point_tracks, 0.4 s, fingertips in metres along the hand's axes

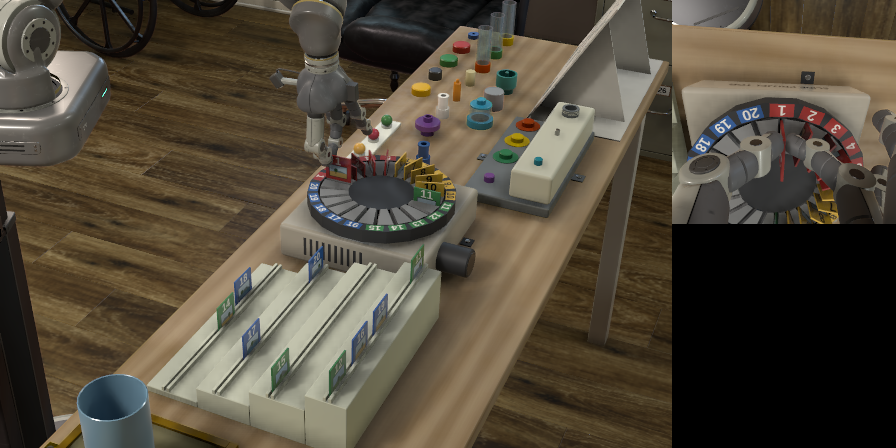R -13 -132 1968, 6 81 58, 43 -54 72, 0, tips 0 -12 175, 30 94 176, 0 9 177, -30 105 172. Base. Camera 1104, 0 -84 -54
0: (323.4, 93.6, 1.899)
1: (325.4, 154.0, 1.961)
2: (330.1, 148.6, 1.975)
3 thumb: (0.000, -0.012, 0.175)
4 index: (0.030, 0.094, 0.176)
5 middle: (0.000, 0.009, 0.177)
6 ring: (-0.030, 0.105, 0.172)
base: (0.000, 0.000, 0.000)

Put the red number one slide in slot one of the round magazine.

0: (323.6, 99.3, 1.904)
1: (325.7, 159.3, 1.966)
2: (330.4, 153.9, 1.980)
3 thumb: (0.000, -0.003, 0.171)
4 index: (0.030, 0.094, 0.177)
5 middle: (0.000, -0.006, 0.170)
6 ring: (-0.030, 0.108, 0.170)
